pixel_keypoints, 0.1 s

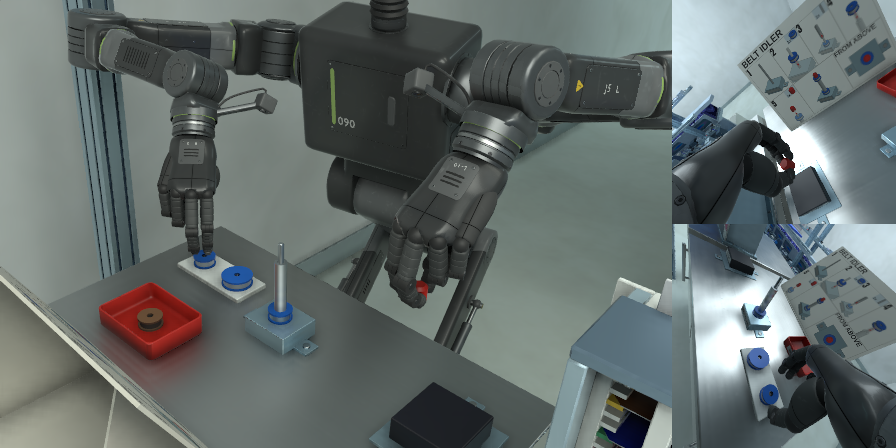R -189 15 1032, -5 89 45, 5 46 -89, 48, tips 15 15 124, 24 78 125, 6 78 126, -10 40 66, -22 38 59. L 83 62 720, -5 87 50, 66 -35 67, 9, tips 15 -34 124, 24 -59 125, 7 -58 125, -10 -43 56, -22 -42 51. Camera 588, 5 -87 -49

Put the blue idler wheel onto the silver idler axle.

R365401503370502501366533505t500501500i500500500m500499499r500500499l500500500 L596430500587586496576598504t500489496i499506498m500506497r500500500l501500500
